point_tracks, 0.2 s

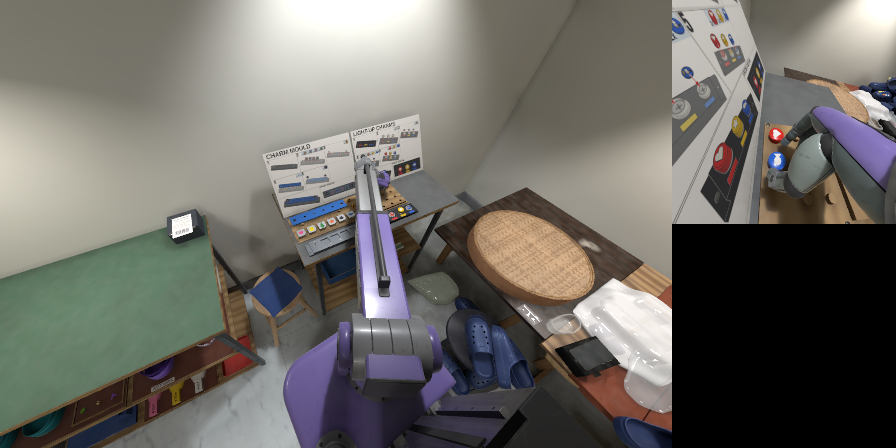R 226 -203 1173, -2 33 94, 100 -5 4, 20, tips 15 21 122, 15 75 123, 7 36 87, -9 31 78, -18 32 70. Base. Head -31 50. Camera 814, 0 -64 -77
0: (383.2, 171.7, 1.060)
1: (374.3, 184.4, 1.172)
2: (381.8, 184.1, 1.174)
3: (0.015, 0.021, 0.122)
4: (0.015, 0.075, 0.123)
5: (0.007, 0.036, 0.087)
6: (-0.009, 0.031, 0.078)
7: (-0.018, 0.032, 0.070)
base: (0.000, 0.000, 0.000)
head: (-0.549, 0.879)

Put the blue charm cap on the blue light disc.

0: (383.2, 172.2, 1.062)
1: (374.3, 184.8, 1.174)
2: (381.8, 184.5, 1.176)
3: (0.015, 0.020, 0.122)
4: (0.015, 0.076, 0.123)
7: (-0.018, 0.033, 0.071)
head: (-0.549, 0.878)
